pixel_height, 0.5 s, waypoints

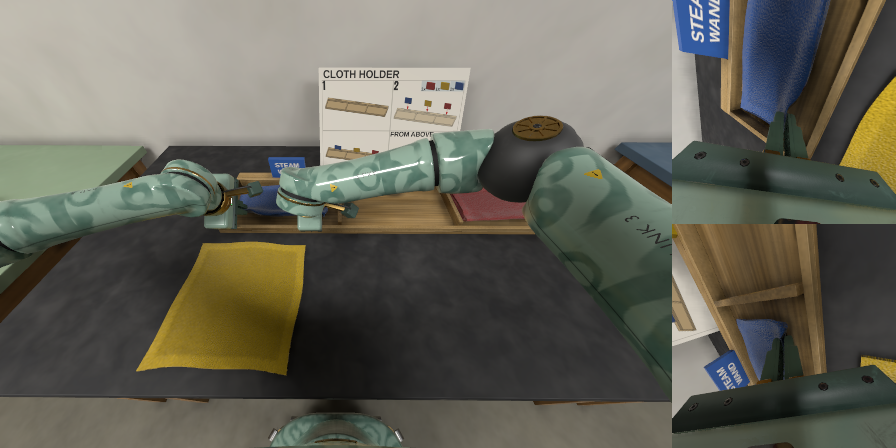R -54 409 398, 0 82 57, 1 57 -82, 4. L -239 403 402, 1 81 59, 0 59 -81, 4. Base. Head 0 49. Camera 446, 0 75 66, 100 0 0

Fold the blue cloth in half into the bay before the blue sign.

R314217030498500500518 L241214035499500500518 B500500500
